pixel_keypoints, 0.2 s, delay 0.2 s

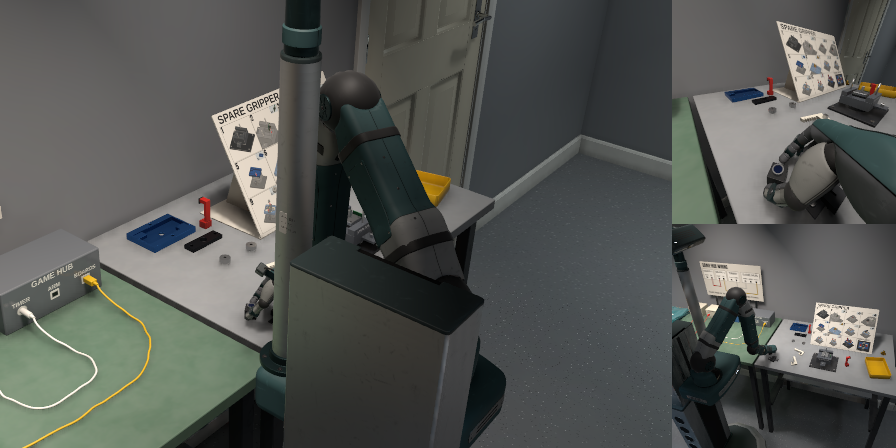R -165 165 1725, -65 63 42, 10 -48 87, 22, tips 15 22 124, 15 72 126, 7 45 65. Base. Camera 1017, 6 -87 -49

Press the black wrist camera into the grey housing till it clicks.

R454566500415632498418612501t500498500i500502500m500499509
